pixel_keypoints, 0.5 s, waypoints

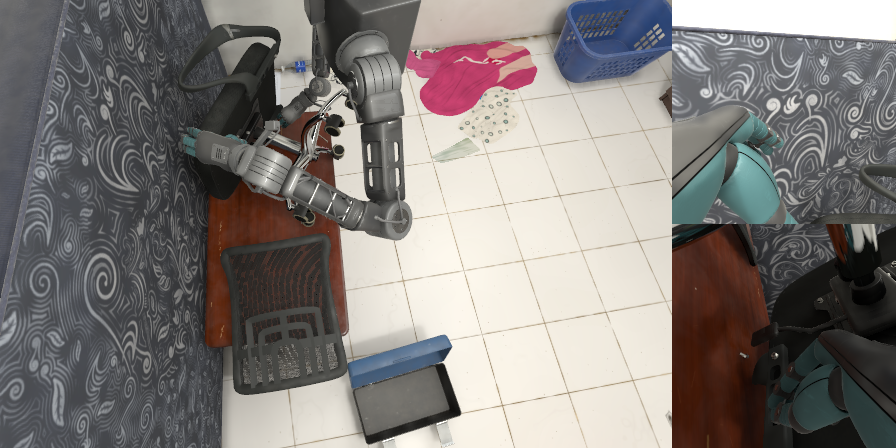R -217 -413 1599, -56 14 82, -56 67 -50, 0, tips 15 42 124, 23 52 125, 6 50 125, -10 41 61. L -270 -195 886, -24 -33 91, 95 13 29, 96, tips 15 12 123, 21 -106 124, 4 -106 125, -13 -107 122. Base. Camera 1839, 1 -34 -94

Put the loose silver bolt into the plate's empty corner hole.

R457339534451368530447370529t500504499i499498499m501498499r500500500 L378383500 B500500500
